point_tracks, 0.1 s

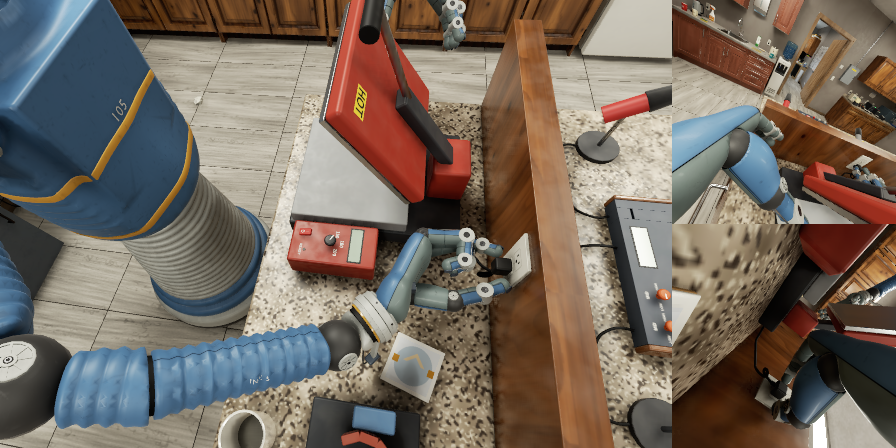R 284 80 655, 99 -4 -15, 4 -87 49, 22, tips 27 42 198, 28 110 200, 11 70 118, -19 65 105. L 182 -425 805, 4 100 9, -99 5 -9, 154, tips 26 17 196, 37 -167 199, 7 -168 200, -22 -169 194. Camera 781, -7 -46 -88
0: (423.8, 268.6, 0.673)
1: (493.5, 278.2, 0.645)
2: (489.5, 256.5, 0.665)
3: (0.027, 0.042, 0.198)
4: (0.028, 0.110, 0.200)
5: (0.011, 0.070, 0.118)
6: (-0.019, 0.065, 0.105)
10: (415.6, -24.1, 0.794)
11: (378.5, 32.7, 0.797)
12: (454.1, 32.6, 0.813)
13: (0.026, 0.017, 0.196)
14: (0.037, -0.167, 0.199)
15: (0.007, -0.168, 0.200)
16: (-0.022, -0.169, 0.194)

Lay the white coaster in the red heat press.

0: (421.0, 268.2, 0.673)
1: (491.2, 280.9, 0.642)
2: (486.2, 253.2, 0.668)
3: (0.027, 0.031, 0.198)
4: (0.027, 0.119, 0.200)
5: (0.011, 0.069, 0.119)
10: (415.5, -24.2, 0.794)
11: (378.5, 32.7, 0.797)
12: (454.1, 32.6, 0.813)
